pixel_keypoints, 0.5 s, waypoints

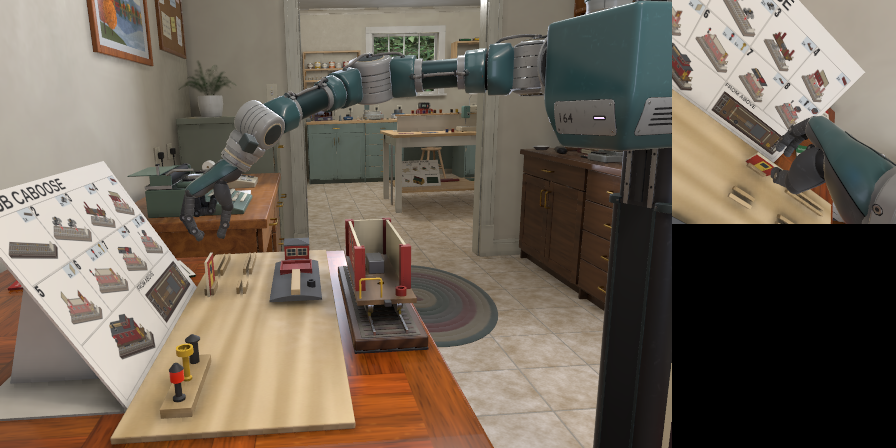R -238 15 959, 3 97 23, -99 6 -12, 24, tips 15 28 125, 24 66 126, 6 66 125, -10 40 66, -22 39 59. Base. Camera 358, -3 -97 -23

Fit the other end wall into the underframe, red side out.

R365438506384530506357532508t500500499i499500500m501500499r500500499l500500500 B500500500
